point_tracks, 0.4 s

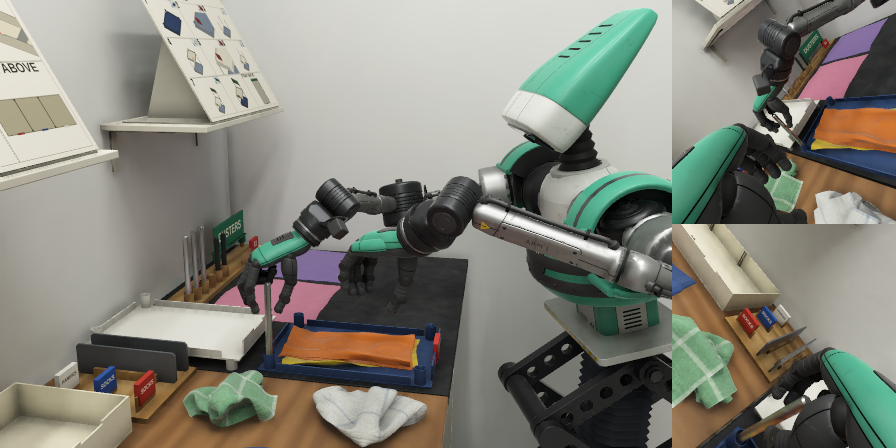R -121 142 1180, -14 96 23, -97 -8 -24, 26, tips 15 26 125, 24 67 126, 6 67 126, -10 40 65, -21 39 60. L 63 104 983, -15 89 44, 62 43 -66, 41, tips 15 -19 124, 21 -75 125, 4 -75 125, -13 -75 122, -28 -77 110. Base. Camera 556, 0 -97 -25
0: (274.0, 238.3, 1.153)
1: (278.9, 304.6, 1.185)
2: (252.8, 303.2, 1.174)
3: (0.015, 0.026, 0.125)
4: (0.024, 0.067, 0.126)
5: (0.006, 0.067, 0.126)
6: (-0.010, 0.040, 0.065)
7: (-0.021, 0.039, 0.060)
10: (393.7, 221.3, 0.931)
11: (392.5, 304.9, 0.963)
12: (364.9, 284.0, 1.003)
13: (0.015, -0.019, 0.124)
14: (0.021, -0.075, 0.125)
15: (0.004, -0.075, 0.125)
16: (-0.013, -0.075, 0.122)
17: (-0.028, -0.077, 0.110)
base: (0.000, 0.000, 0.000)

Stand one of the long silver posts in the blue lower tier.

0: (269.6, 225.9, 1.147)
1: (278.8, 292.2, 1.181)
2: (254.0, 292.4, 1.171)
3: (0.015, 0.027, 0.125)
4: (0.024, 0.066, 0.126)
5: (0.006, 0.066, 0.126)
6: (-0.010, 0.040, 0.066)
7: (-0.022, 0.040, 0.059)
10: (393.7, 221.3, 0.931)
11: (392.7, 304.9, 0.963)
12: (364.9, 284.0, 1.003)
14: (0.021, -0.074, 0.125)
